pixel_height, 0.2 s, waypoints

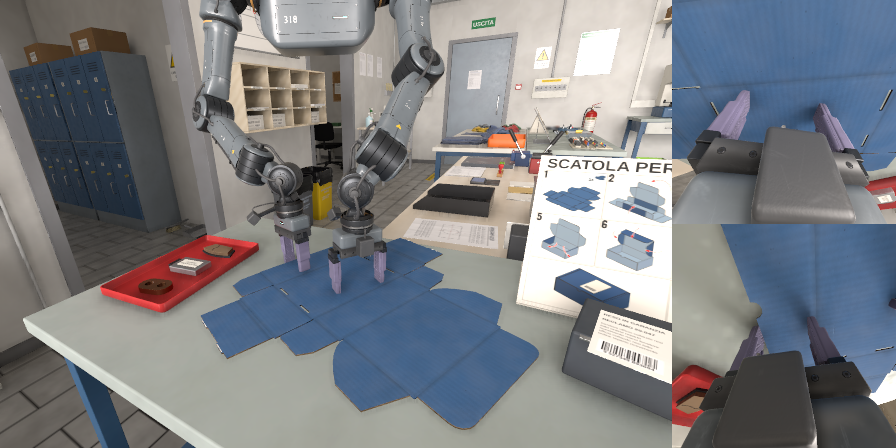R -113 362 719, 5 100 -6, 60 -8 -79, 63. L 35 362 617, 0 100 0, -93 0 -37, 93. Base. Camera 377, -1 35 94, 100 4 0

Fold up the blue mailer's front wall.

R296260018494500496499 L358283003501500497501 B500500500
